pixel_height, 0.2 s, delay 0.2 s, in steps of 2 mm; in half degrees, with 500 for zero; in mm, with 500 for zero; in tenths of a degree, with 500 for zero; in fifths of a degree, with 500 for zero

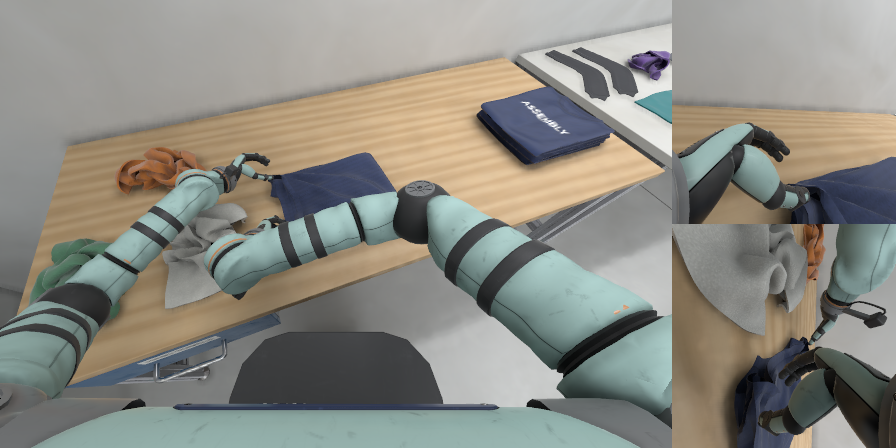R -108 506 269, 57 78 26, -50 7 86, 46, tips 13 10 104, 18 68 105, 3 68 105. L -191 509 488, 78 56 28, 32 4 -95, 46, tips 13 -10 104, 18 -68 106, 4 -69 105. Base. Head 0 53. Camera 1375, 0 85 52, 100 0 0

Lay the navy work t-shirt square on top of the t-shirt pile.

R288236442499501523499t500500500i500500500m500500500 L265163441489502523499t500500500i500500500m500500500
